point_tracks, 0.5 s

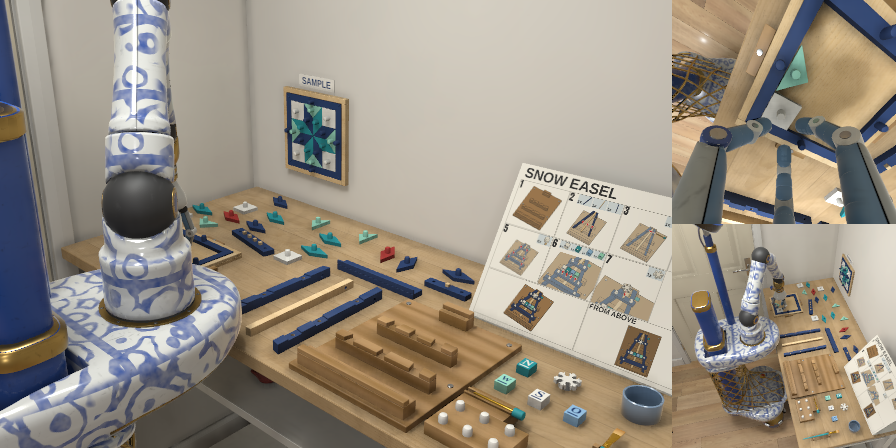R -344 49 1581, 0 92 39, 70 -28 66, 32, tips 0 -25 146, 21 12 147, -21 12 146. Base. Camera 696, 0 -93 -37
0: (163.1, 192.3, 1.534)
1: (157.6, 250.4, 1.564)
2: (178.8, 242.8, 1.598)
3: (0.000, -0.025, 0.146)
4: (0.021, 0.012, 0.147)
5: (-0.021, 0.012, 0.146)
base: (0.000, 0.000, 0.000)

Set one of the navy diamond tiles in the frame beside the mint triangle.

0: (230.9, 170.8, 1.527)
1: (223.8, 229.8, 1.556)
2: (244.3, 222.6, 1.591)
3: (0.000, -0.024, 0.146)
